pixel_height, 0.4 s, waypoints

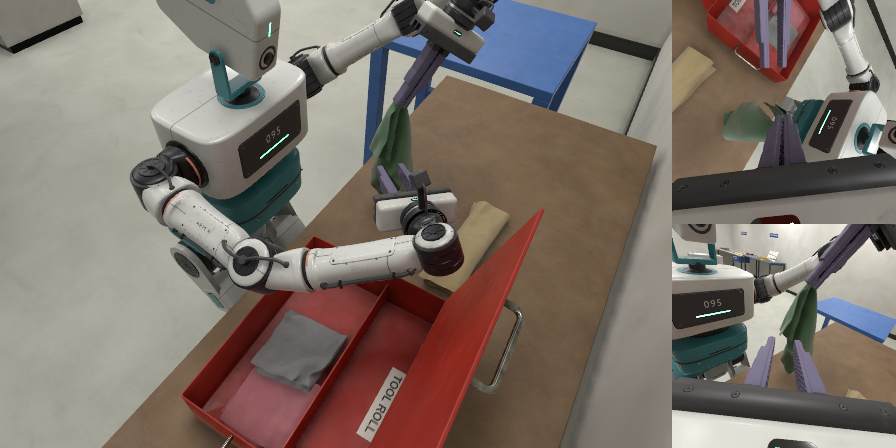R 110 602 640, -16 30 94, 99 0 17, 30. L 132 520 759, -50 84 -22, -83 -54 -15, 3. Base. Camera 904, 0 76 65, 100 -1 0

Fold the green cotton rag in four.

R389170299499499500500 L401098385500500500497 B500500500
